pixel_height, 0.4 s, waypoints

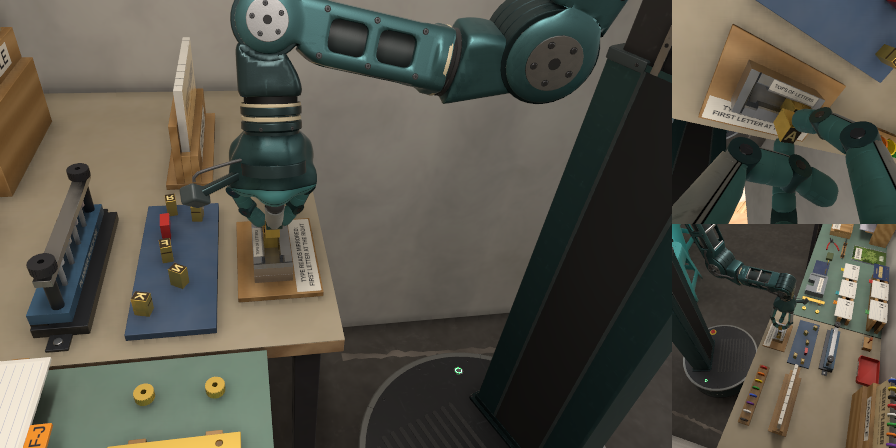R -55 409 511, -5 95 30, -15 -31 94, 25, tips 0 29 106, 15 8 154, -15 8 154. Base. Camera 487, 4 62 78, 100 -6 0

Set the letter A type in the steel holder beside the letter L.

R271228067500500500485t500500499i486492493m513492493 B500500500
